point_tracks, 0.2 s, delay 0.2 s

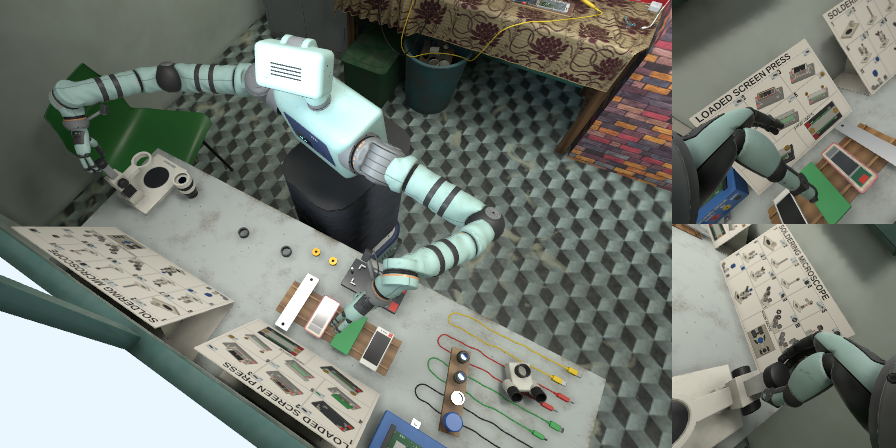R -738 -194 1189, 6 46 88, 0 89 -46, 40, tips 13 13 105, 17 66 106, 3 66 105. L 29 213 938, -20 28 94, 65 -68 34, 81, tips 13 10 103, 18 -89 104, 3 -90 105. Base. Camera 1159, -5 -46 -89
0: (73.3, 135.5, 1.083)
1: (101.7, 153.4, 1.203)
2: (96.2, 169.0, 1.175)
3: (0.013, 0.013, 0.105)
4: (0.017, 0.066, 0.106)
5: (0.003, 0.066, 0.105)
10: (359.4, 305.8, 0.825)
11: (359.4, 294.3, 0.955)
12: (333.4, 325.2, 0.920)
13: (0.013, 0.010, 0.103)
14: (0.018, -0.089, 0.104)
15: (0.003, -0.090, 0.105)
base: (0.000, 0.000, 0.000)

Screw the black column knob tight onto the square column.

0: (72.9, 135.8, 1.082)
1: (100.7, 155.2, 1.199)
2: (96.1, 167.6, 1.177)
3: (0.013, 0.020, 0.105)
4: (0.017, 0.058, 0.106)
5: (0.004, 0.059, 0.105)
10: (359.5, 305.8, 0.825)
11: (359.5, 294.2, 0.955)
12: (333.5, 325.2, 0.920)
